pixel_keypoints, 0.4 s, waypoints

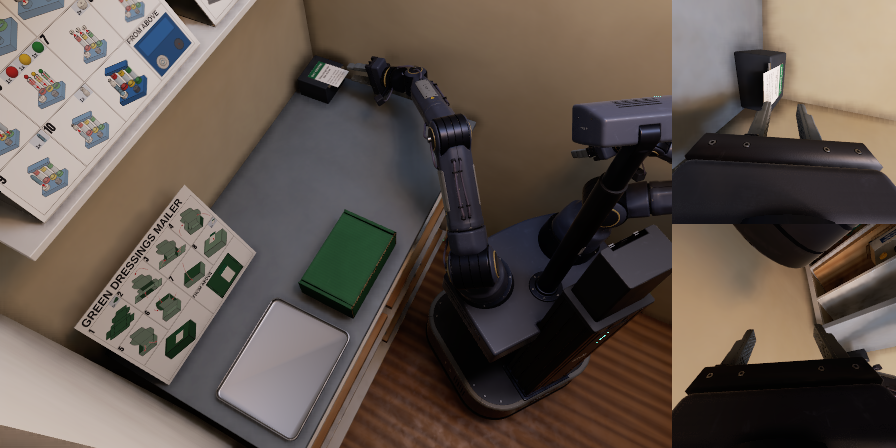R 678 -205 1423, -16 -5 99, -90 41 -13, 84. L 56 -475 1679, -80 -28 54, -32 -57 -76, 36. Base. Camera 1364, -9 -48 -87

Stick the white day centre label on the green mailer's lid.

R783377500 L538290532504272531509291530 B500500500
